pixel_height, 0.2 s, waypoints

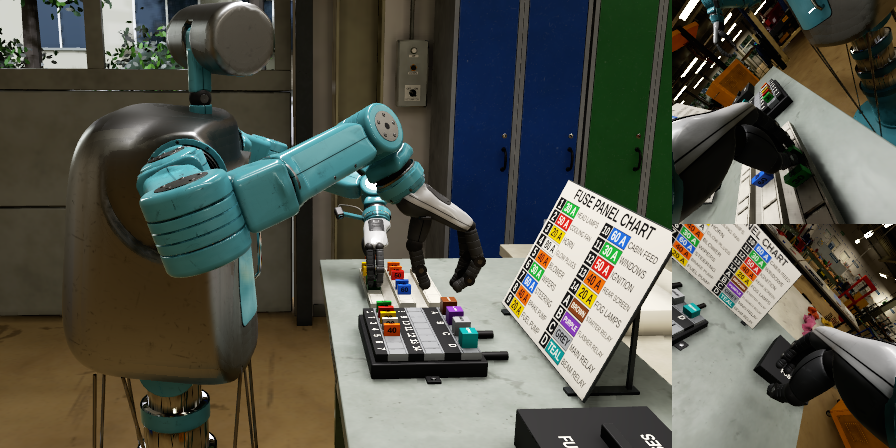R 144 313 967, 0 100 0, 100 0 7, 27, tips 15 26 124, 21 68 126, 4 68 125. L 87 518 1591, 1 99 -17, -6 17 98, 7, tips 15 -36 125, 21 -58 126, 4 -58 125. Base. Camera 559, 0 24 97, 100 -1 0

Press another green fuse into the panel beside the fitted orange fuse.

R440279245t500500500i500500500m500500500 L372279040500500500493t502483494i499511496m500506498 B500500500
